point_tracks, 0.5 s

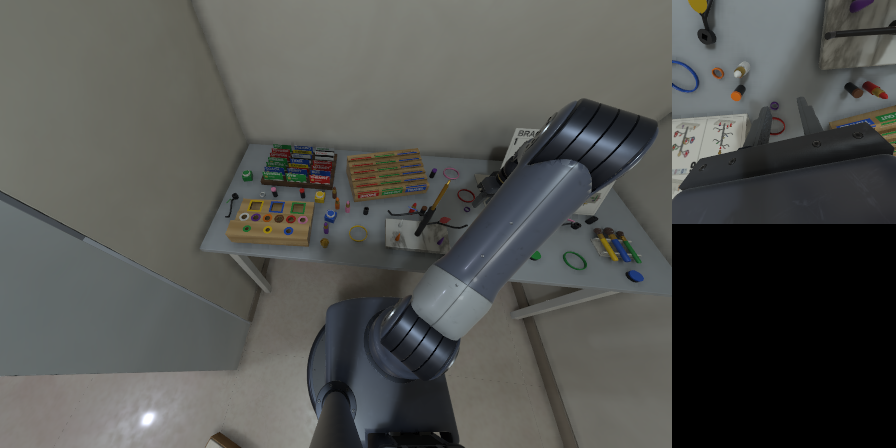R 500 -72 764, -1 46 89, -99 10 -6, 39. Base. Camera 742, 0 -54 -84
0: (505.7, 179.9, 0.658)
1: (489.8, 201.2, 0.766)
2: (473.4, 202.9, 0.762)
base: (0.000, 0.000, 0.000)

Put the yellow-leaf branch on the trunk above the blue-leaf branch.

0: (534.9, 210.8, 0.641)
1: (515.5, 222.2, 0.754)
2: (497.1, 219.7, 0.760)
